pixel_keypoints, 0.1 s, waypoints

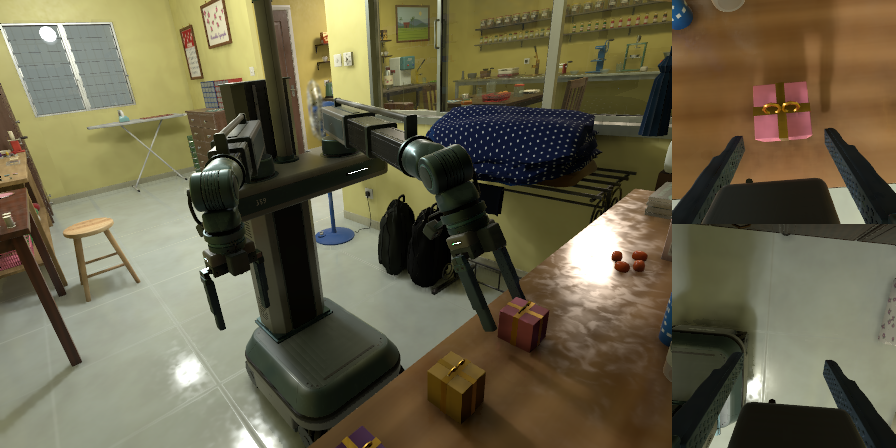R -173 164 694, 10 92 39, -77 31 -55, 80. L 263 134 581, 38 92 -2, -77 31 -56, 80. Camera 408, -10 -92 -39

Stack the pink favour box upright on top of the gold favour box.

R394544500430612500382647500 L657533453672662467698626449
